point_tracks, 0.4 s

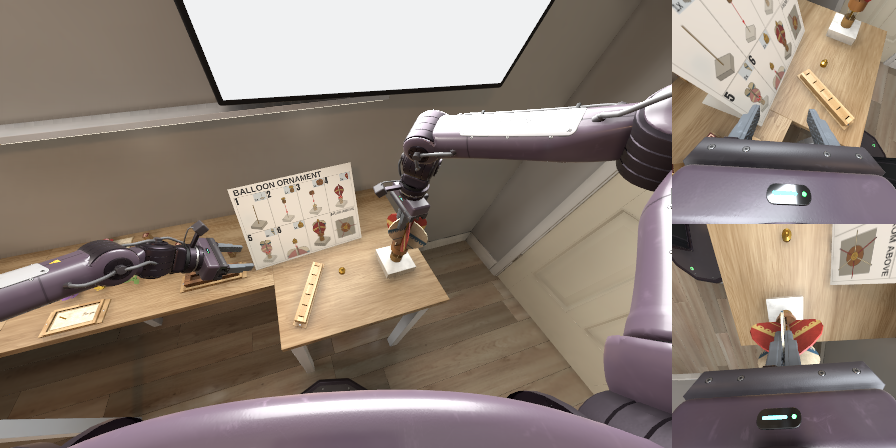R 188 -1 651, 0 64 77, -30 -73 62, 2. L -269 97 647, 57 11 81, 61 60 -51, 68. Base. Camera 733, 0 -65 -76
0: (410.2, 191.7, 0.559)
1: (401.5, 225.4, 0.644)
2: (397.9, 220.0, 0.658)
10: (197.2, 257.3, 0.549)
11: (248.1, 267.3, 0.624)
12: (235.8, 246.6, 0.669)
base: (0.000, 0.000, 0.000)

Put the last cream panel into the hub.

0: (409.2, 192.2, 0.567)
1: (400.5, 225.3, 0.652)
2: (397.3, 220.3, 0.665)
